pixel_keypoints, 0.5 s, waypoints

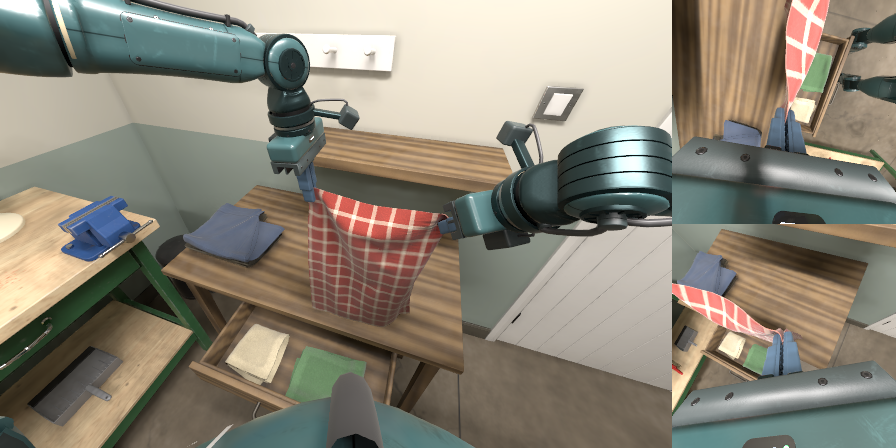R 182 3 400, -18 20 96, 96 -17 21, 2. L -48 -57 465, 12 74 66, -33 66 -68, 2. Base. Head 3 40. Camera 1438, 0 -77 -64

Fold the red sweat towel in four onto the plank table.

R659474503603503511614503502 L460360510472458512476450503 B500500500
